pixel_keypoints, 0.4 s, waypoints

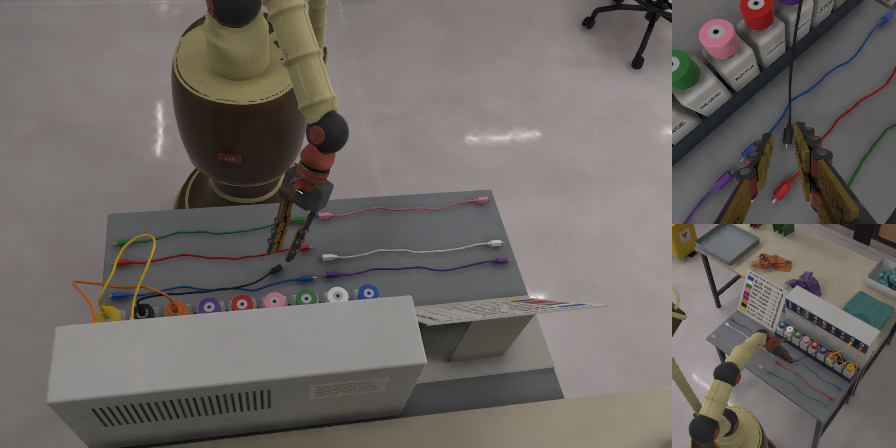R -109 50 1297, -34 81 48, -82 -50 27, 27. Base. Camera 1904, 8 -56 -82

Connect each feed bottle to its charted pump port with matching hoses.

R450503505446571520430551522 B500500500
